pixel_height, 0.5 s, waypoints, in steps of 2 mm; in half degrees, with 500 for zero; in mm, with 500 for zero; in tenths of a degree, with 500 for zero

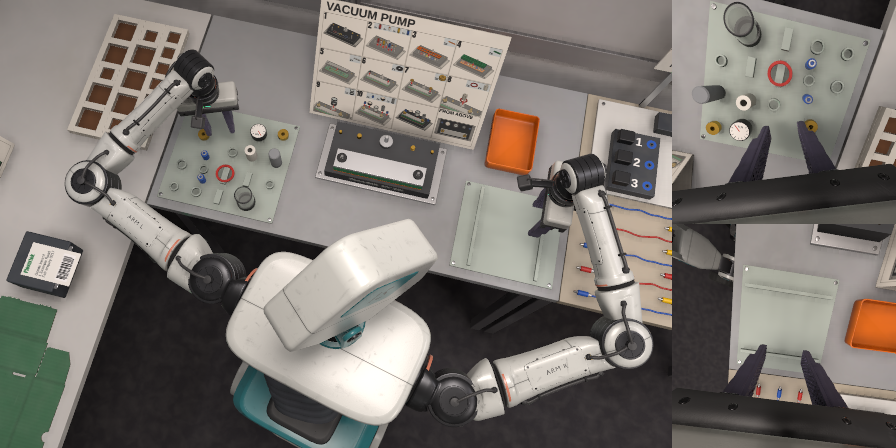R 430 1285 409, 0 100 0, 24 0 97, 56. L -283 1339 652, 1 100 0, -99 1 -12, 44. Base. Camera 2267, 0 96 29, 100 1 0

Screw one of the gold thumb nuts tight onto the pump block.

R536217491 L200128449501487502500 B500500500
